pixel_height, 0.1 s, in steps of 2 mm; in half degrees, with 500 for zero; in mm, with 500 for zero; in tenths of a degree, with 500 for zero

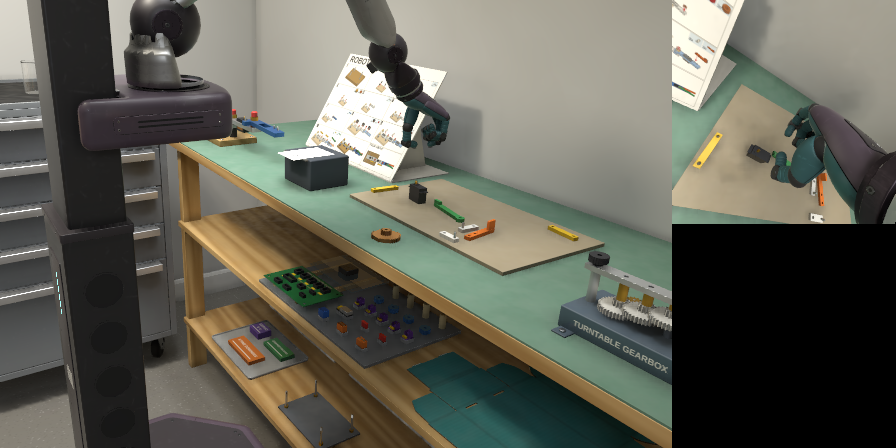R 200 324 1319, -1 100 0, 91 1 42, 15, tips 17 25 106, 17 68 108, 7 43 74, -10 40 66, -22 39 60. Base. Camera 1301, 1 36 93, 100 -4 0

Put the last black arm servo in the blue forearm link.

R420173461500500499500i500500500m500500499r500500500l500500500 B500500500
